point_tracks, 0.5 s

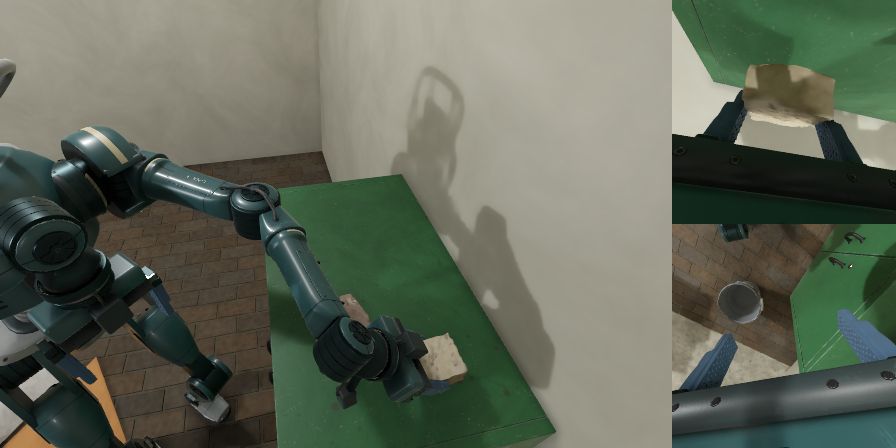R -293 162 475, 0 73 69, 55 -57 61, 110. L 154 230 558, 69 34 63, -30 -67 68, 70. Camera 624, 0 -73 -68
0: (84.6, 286.7, 0.393)
1: (81.5, 376.4, 0.436)
2: (167.2, 304.4, 0.515)
10: (384.3, 354.5, 0.482)
11: (415.3, 337.0, 0.588)
12: (441.5, 388.5, 0.527)

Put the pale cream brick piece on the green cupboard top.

0: (84.5, 286.4, 0.393)
1: (81.4, 376.1, 0.436)
2: (167.1, 304.3, 0.515)
10: (345.2, 294.8, 0.543)
11: (377.1, 288.4, 0.651)
12: (397.9, 323.3, 0.598)
